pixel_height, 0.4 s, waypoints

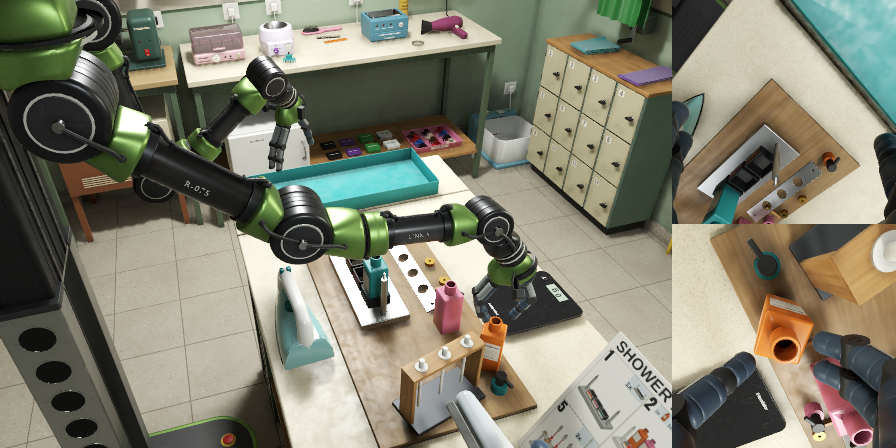R 303 835 819, -8 100 -1, -100 -8 0, 40, tips 0 -29 146, 12 28 147, -12 28 147. L -132 711 1282, 0 100 0, 56 0 83, 126, tips 0 75 145, 12 -74 147, -12 -74 147. Base. Camera 1006, -2 59 81, 100 3 0

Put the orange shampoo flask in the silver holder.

R496321140499500500499t500500500i500500500m500500500 L293151294500500500500 B500500500
